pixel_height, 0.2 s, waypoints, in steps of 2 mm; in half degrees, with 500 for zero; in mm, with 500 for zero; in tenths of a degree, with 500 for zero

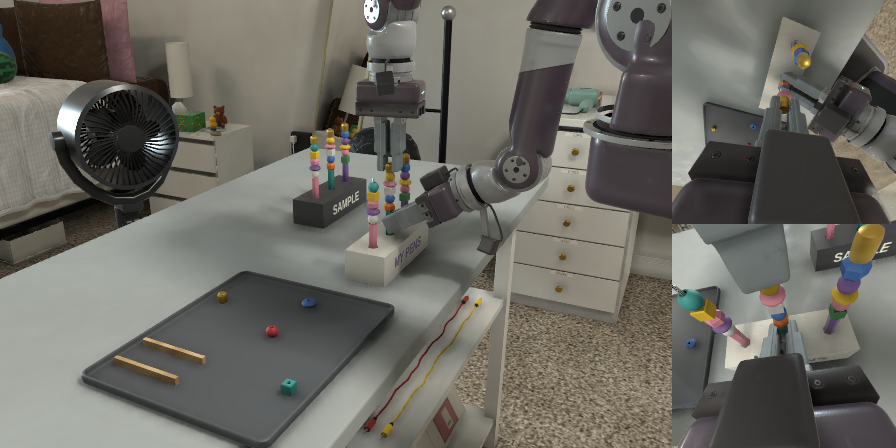R 87 353 949, -75 51 41, 48 0 88, 11. L 79 258 953, 1 100 -1, 94 -1 -35, 12. Base. Camera 1206, -1 35 94, 100 1 0

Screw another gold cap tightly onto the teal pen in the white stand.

R394220426500499500489 L389161474499507500488 B500500500
